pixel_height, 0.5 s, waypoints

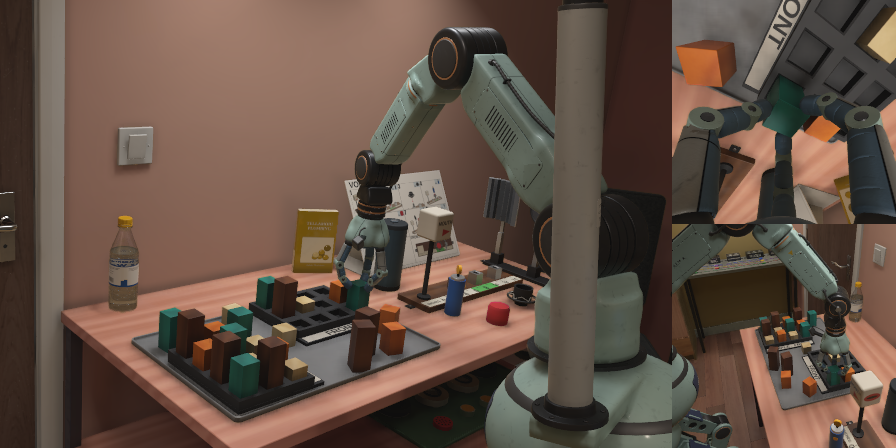R 112 561 1508, -2 100 1, -70 -2 71, 32, tips 0 -21 145, 23 12 146, -22 12 146. Base. Camera 646, 3 28 96, 99 -11 0

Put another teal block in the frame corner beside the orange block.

R361275101500500500512t500493500i505503500m495502500 B500500500
